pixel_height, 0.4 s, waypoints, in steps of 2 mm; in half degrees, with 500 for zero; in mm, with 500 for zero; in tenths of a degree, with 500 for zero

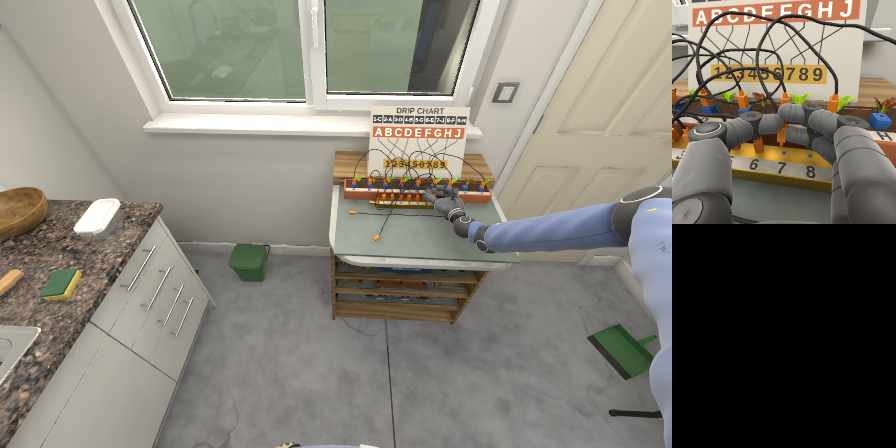R 416 785 932, -11 18 98, 99 8 9, 0, tips 0 -13 158, 15 3 159, -15 12 160. Base. Camera 1712, 0 73 68, 100 0 0

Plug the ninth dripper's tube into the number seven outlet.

R435191457505495492500t500516490i500488493m500486492 B500500500
